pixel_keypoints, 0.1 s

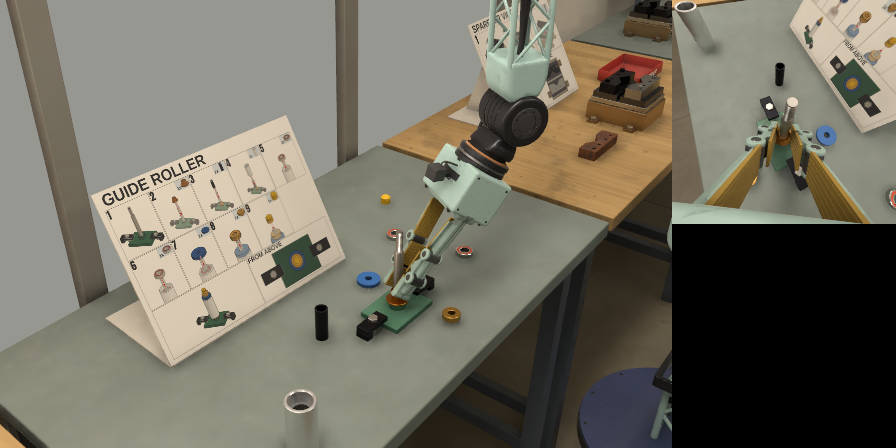R 114 98 1290, -50 81 30, -31 -49 82, 25. Camera 816, -1 -86 -52

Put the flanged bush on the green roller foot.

R600501501570598497558571505
